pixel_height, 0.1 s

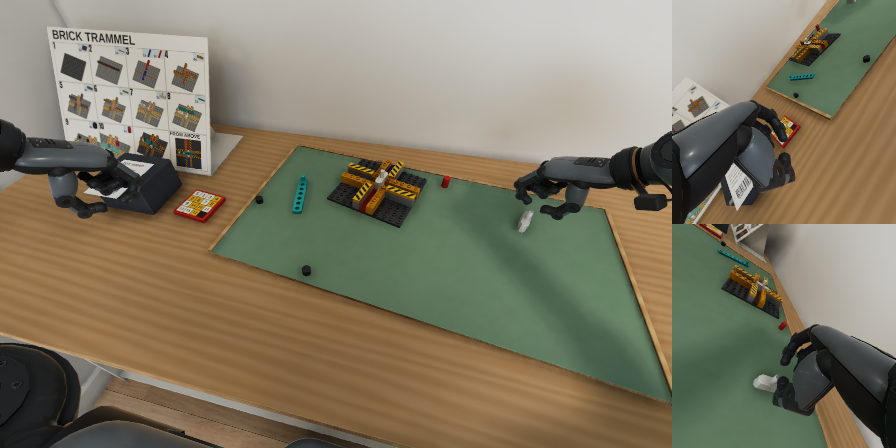R 389 397 415, -8 99 10, -62 -12 78, 7, tips 17 30 108, 25 63 109, 6 43 75, -13 41 66. L -364 334 351, 0 100 0, -64 0 -77, 7, tips 17 -30 108, 25 -63 109, 6 -43 75, -13 -40 66. Base. Camera 457, 0 73 68, 100 0 0

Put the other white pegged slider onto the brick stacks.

R533207057500500500501t500500500i499500500m500500500r500500500 L114205123500500500501t500500500i500500500m500500500r500500500 B500500500
